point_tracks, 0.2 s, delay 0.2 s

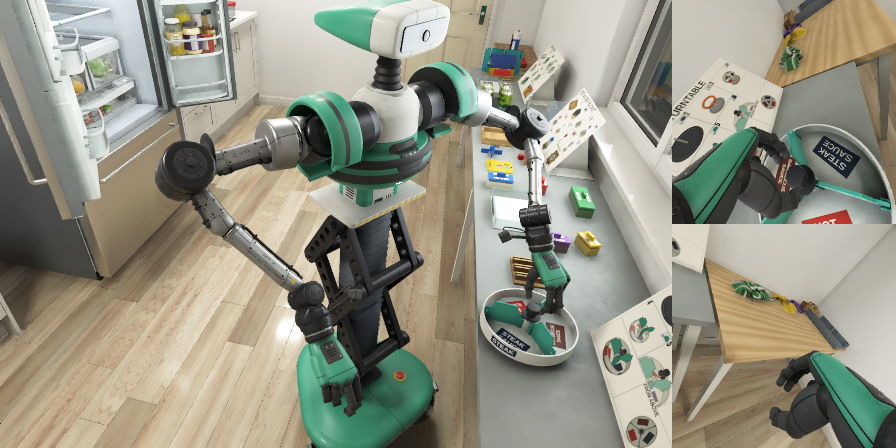R 18 350 904, 7 89 44, 49 36 -80, 29, tips 15 25 124, 23 69 125, 7 69 126, -10 40 66, -22 39 60. L 518 199 1163, -3 82 57, -36 -55 76, 43, tips 15 -18 124, 23 -76 126, 6 -76 125, -10 -40 66, -21 -39 59. Base. Camera 943, 2 -82 -58
0: (340.1, 352.0, 0.851)
1: (337.7, 390.1, 0.924)
2: (350.2, 406.5, 0.885)
3: (0.015, 0.025, 0.124)
4: (0.023, 0.069, 0.125)
5: (0.007, 0.069, 0.126)
6: (-0.010, 0.040, 0.066)
7: (-0.022, 0.039, 0.060)
10: (550.5, 264.8, 1.094)
11: (528.0, 292.4, 1.187)
12: (545.1, 309.0, 1.139)
13: (0.015, -0.018, 0.124)
14: (0.023, -0.076, 0.126)
15: (0.006, -0.076, 0.125)
16: (-0.010, -0.040, 0.066)
17: (-0.021, -0.039, 0.059)
base: (0.000, 0.000, 0.000)

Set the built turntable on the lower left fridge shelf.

0: (340.1, 352.3, 0.851)
1: (337.6, 390.3, 0.924)
2: (350.1, 406.8, 0.885)
10: (549.5, 263.9, 1.095)
11: (523.2, 296.5, 1.173)
12: (549.5, 303.3, 1.154)
13: (0.014, -0.018, 0.124)
17: (-0.021, -0.039, 0.058)
